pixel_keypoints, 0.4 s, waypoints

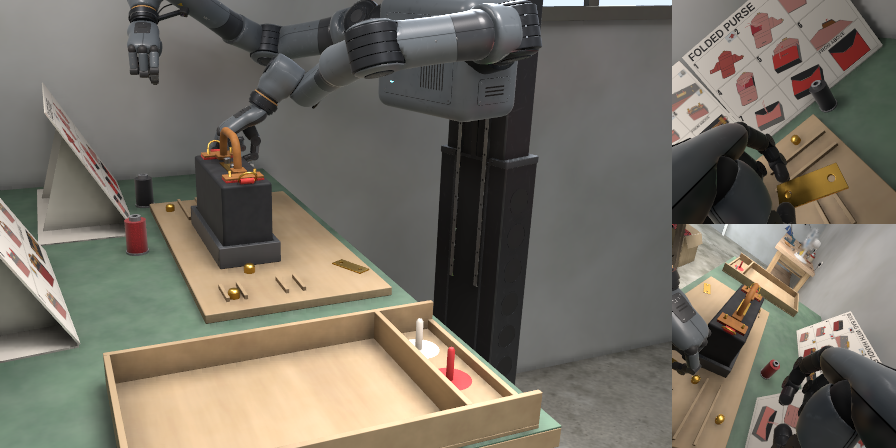R -403 -307 1624, -1 95 31, 11 31 -94, 9, tips 17 29 107, 25 64 109, 6 44 75, -13 40 67. L -220 -133 1637, 0 94 34, 95 -11 30, 10, tips 17 -27 108, 25 -62 109, 6 -45 63, -13 -42 57. Base. Camera 519, 1 -95 -32

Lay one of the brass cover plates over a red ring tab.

R312206499317289502316292498t500500501i500500500m500500500r500500500 L389285469398368468389368476t501491496i499510495m500500500r500500500 B500500500
